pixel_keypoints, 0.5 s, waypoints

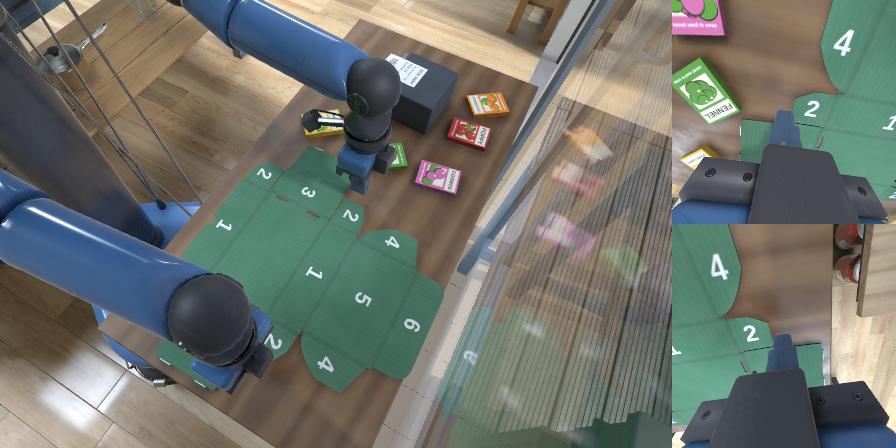R -125 195 600, -2 49 87, -48 76 -44, 0. L 42 -69 751, -3 49 87, -48 76 -44, 0. Base. Camera 668, 3 -48 -88

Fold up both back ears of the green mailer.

R402683558420701548412720549 L528393544 B500500501
